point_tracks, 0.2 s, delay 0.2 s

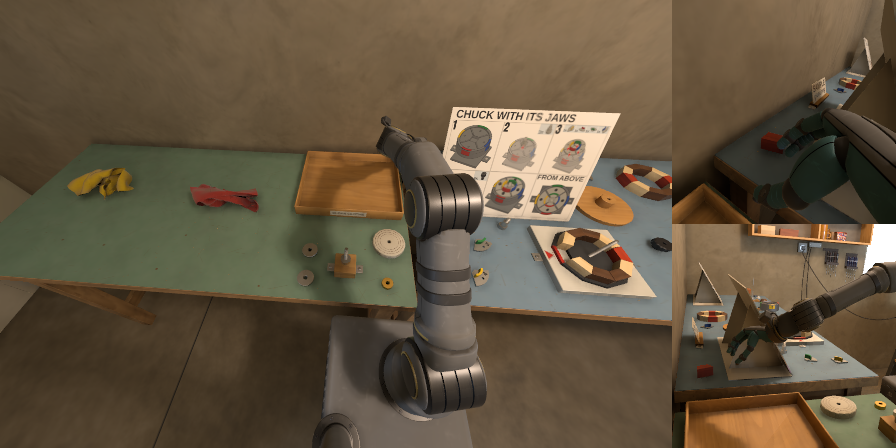R 246 -245 772, 2 -5 100, 99 -16 -3, 45, tips 13 11 105, 17 68 105, 3 68 105. Base. Camera 1430, 0 -59 -81
0: (422.3, 137.4, 0.652)
1: (399.6, 150.5, 0.772)
2: (419.3, 147.1, 0.771)
3: (0.013, 0.011, 0.105)
4: (0.017, 0.068, 0.105)
5: (0.003, 0.068, 0.105)
base: (0.000, 0.000, 0.000)

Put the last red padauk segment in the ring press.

0: (441.1, 138.3, 0.721)
1: (420.7, 148.5, 0.844)
2: (439.6, 146.9, 0.836)
3: (0.013, 0.010, 0.105)
4: (0.017, 0.069, 0.105)
